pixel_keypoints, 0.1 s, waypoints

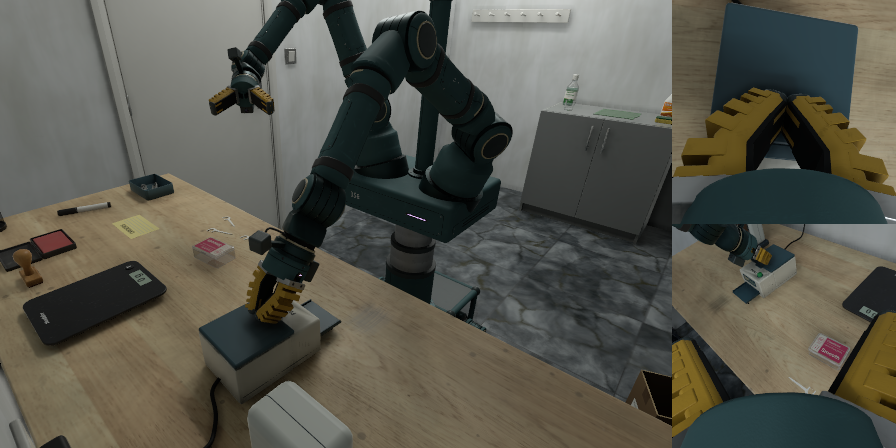R -219 -265 934, 6 75 -66, -100 3 -6, 87. L -116 138 636, -45 89 -2, -69 -33 65, 0. Camera 511, 0 -89 -46

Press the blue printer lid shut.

R410289499428328499382329499 L462531505424625512434638502
